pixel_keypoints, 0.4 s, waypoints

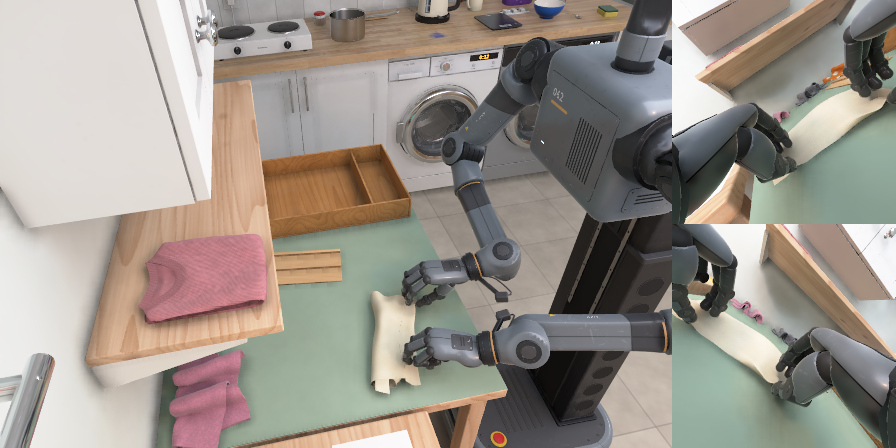R 185 178 1097, -51 68 52, -86 -36 -37, 16, tips 17 30 124, 25 63 125, 6 62 125, -14 62 121. L 170 278 975, -51 59 63, 85 45 26, 16, tips 17 -31 124, 25 -62 125, 6 -63 125, -13 -40 66. Base. Camera 1699, -5 -77 -64

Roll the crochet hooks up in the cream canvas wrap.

R611562499586615500571607498t500496500i501504500m500505500r499505500 L619659499589704500572691498t500504500i500495500m500496500r500500500 B500500500
